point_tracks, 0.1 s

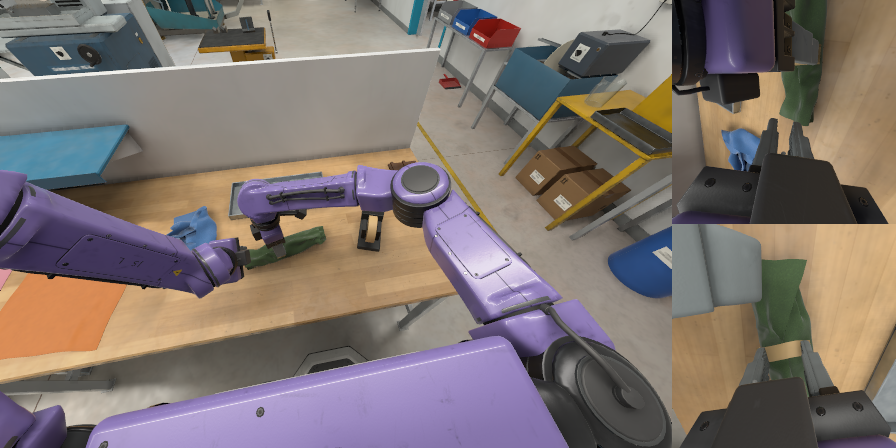R -173 64 667, 1 58 82, -41 -74 53, 44. L -253 82 596, -10 1 100, 15 99 1, 18. Base. Head -10 55. Camera 621, 0 -57 -82
0: (266.8, 220.9, 0.569)
1: (280.1, 253.2, 0.651)
2: (274.2, 236.3, 0.684)
10: (222.0, 261.0, 0.477)
11: (241.2, 260.7, 0.597)
12: (239.1, 246.6, 0.596)
base: (0.000, 0.000, 0.000)
head: (-0.173, 0.960)

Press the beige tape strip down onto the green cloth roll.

0: (267.3, 223.0, 0.574)
1: (280.5, 254.5, 0.656)
2: (274.6, 237.6, 0.689)
